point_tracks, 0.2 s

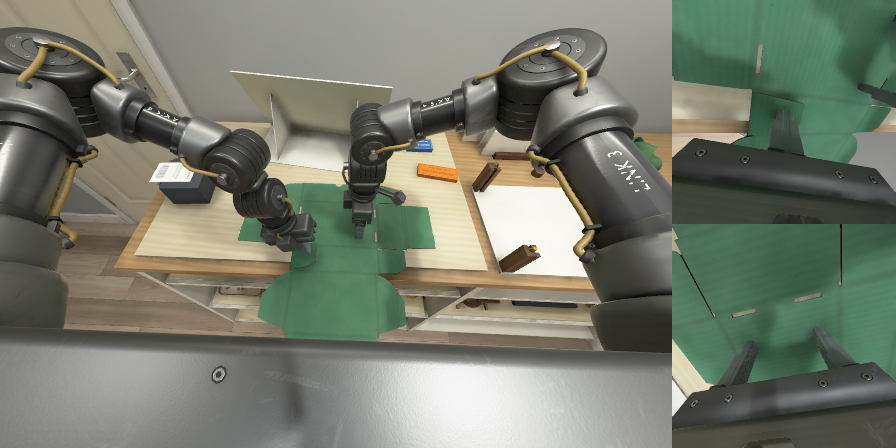R 64 -7 662, 1 54 84, -5 84 -54, 79. L -76 64 598, 29 53 80, 96 -11 -27, 0. Base. Head 2 57. Camera 581, 0 -54 -84
0: (361.7, 192.7, 0.561)
1: (357.9, 206.2, 0.689)
2: (357.9, 235.9, 0.635)
10: (282.9, 223.2, 0.502)
11: (308.6, 248.0, 0.595)
12: (301.2, 248.6, 0.600)
base: (0.000, 0.000, 0.000)
head: (0.036, 1.003)

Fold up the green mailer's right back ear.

0: (360.9, 194.9, 0.569)
1: (357.2, 207.7, 0.697)
2: (357.1, 237.4, 0.644)
10: (276.5, 202.6, 0.486)
11: (299.6, 232.1, 0.582)
12: (291.8, 232.6, 0.586)
